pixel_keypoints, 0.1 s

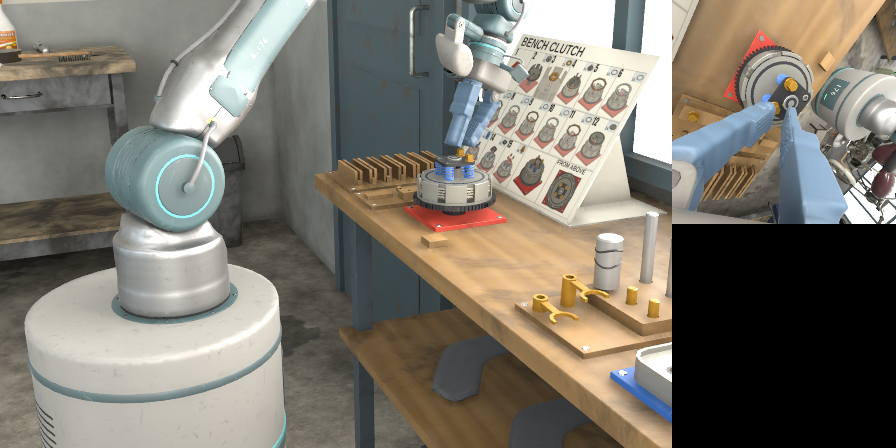R 203 -142 1424, -31 95 4, -72 -21 -66, 13. Base. Camera 437, -3 -95 -31

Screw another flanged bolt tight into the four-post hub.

R629272508621378501615371496
